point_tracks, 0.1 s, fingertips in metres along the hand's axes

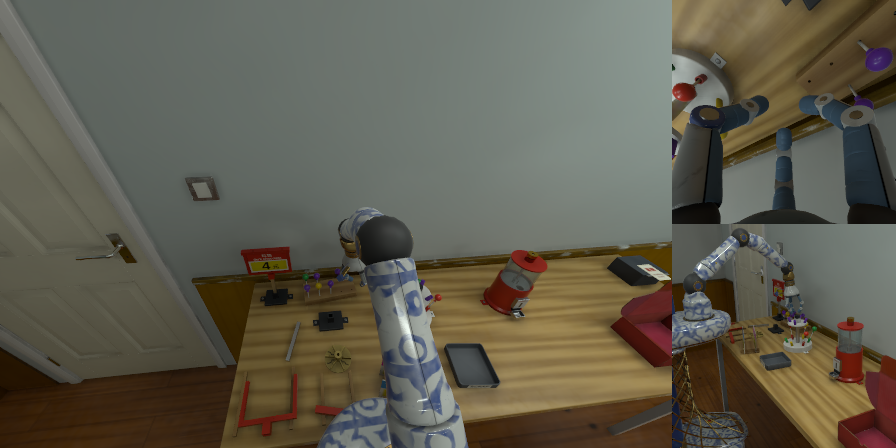R 83 203 900, 16 73 66, -43 -55 71, 37, tips 0 -26 147, 23 13 146, -23 13 147. Base. Camera 845, 0 -80 -59
0: (353.7, 256.6, 0.821)
1: (361.0, 282.6, 0.880)
2: (353.4, 271.8, 0.920)
3 thumb: (0.000, -0.026, 0.147)
4 index: (0.023, 0.013, 0.146)
5 middle: (-0.023, 0.013, 0.147)
base: (0.000, 0.000, 0.000)

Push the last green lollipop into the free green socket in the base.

0: (343.4, 253.1, 0.838)
1: (348.1, 279.6, 0.897)
2: (341.2, 268.6, 0.937)
3 thumb: (0.000, -0.027, 0.147)
